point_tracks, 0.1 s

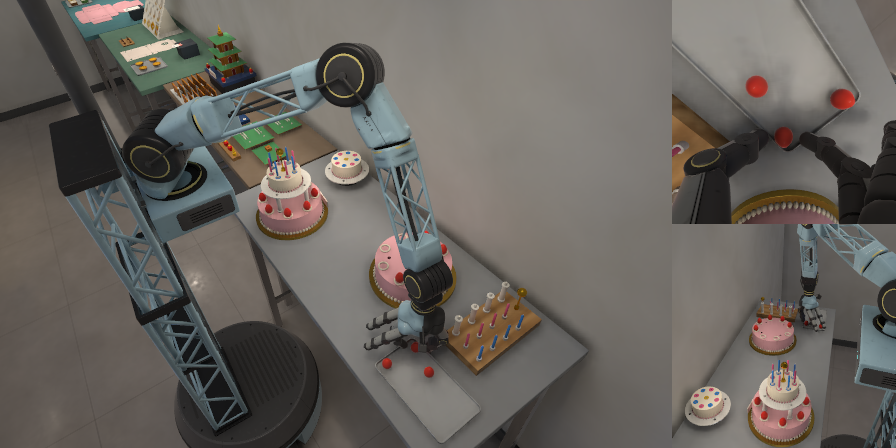R 213 320 1148, 4 71 70, -99 -9 14, 41, tips 0 -33 176, 30 124 157, 0 31 178, -30 125 157. Camera 1075, -8 -72 -69
0: (419.6, 317.8, 1.064)
1: (426.7, 344.5, 1.144)
2: (403.5, 341.6, 1.152)
3: (0.000, -0.033, 0.176)
4: (0.030, 0.124, 0.157)
5: (0.000, 0.031, 0.178)
6: (-0.030, 0.125, 0.157)

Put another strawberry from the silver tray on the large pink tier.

0: (419.4, 317.7, 1.065)
1: (426.3, 344.3, 1.145)
2: (403.6, 341.5, 1.153)
3: (0.000, -0.031, 0.176)
5: (0.000, 0.030, 0.178)
6: (-0.030, 0.124, 0.156)
